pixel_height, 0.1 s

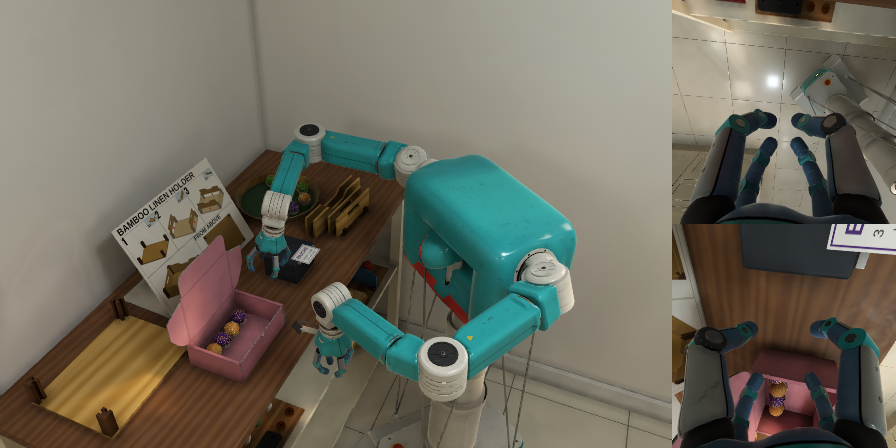R -212 1142 1334, -20 98 3, 42 11 -90, 72, tips 0 -43 123, 43 0 123, 0 43 124, -42 0 123. L -24 1163 985, 0 100 0, -43 0 90, 26, tips 0 20 123, 19 0 123, 0 -19 123, -19 0 123. Base. Camera 1261, -1 60 80, 100 2 0

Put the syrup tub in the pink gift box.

R272251121501500499500t500500500i500500500m500500500r500500500 L333366098500500500501t500500501i501500500m500499500r499500500 B500500500
